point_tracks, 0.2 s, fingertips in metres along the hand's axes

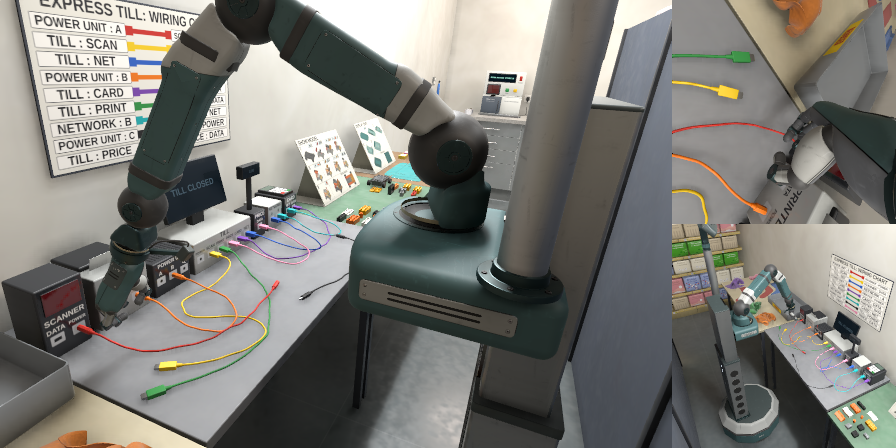R -391 165 792, -13 54 83, -52 68 -52, 10, tips 17 29 107, 17 65 108, 6 43 74. Base. Camera 1343, 5 -93 -36
0: (111.1, 283.0, 0.692)
1: (137.3, 303.0, 0.800)
2: (125.1, 315.4, 0.784)
3 thumb: (0.017, 0.029, 0.107)
4 index: (0.017, 0.065, 0.108)
5 middle: (0.006, 0.043, 0.074)
base: (0.000, 0.000, 0.000)

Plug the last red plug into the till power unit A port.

0: (139.4, 271.9, 0.729)
1: (164.6, 294.4, 0.835)
2: (151.5, 304.7, 0.821)
4 index: (0.017, 0.066, 0.108)
